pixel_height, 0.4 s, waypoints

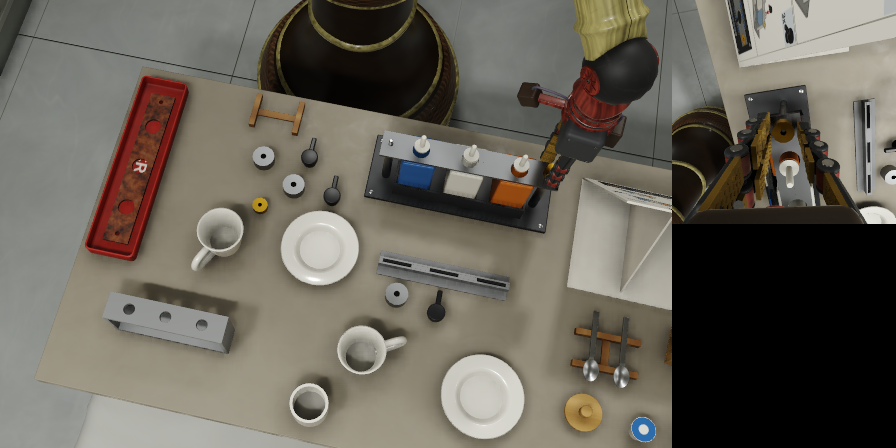R 326 1068 480, 0 100 0, -33 0 -95, 29. Camera 1221, 0 94 34, 100 0 0

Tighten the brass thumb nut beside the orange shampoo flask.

R555166153500388500500
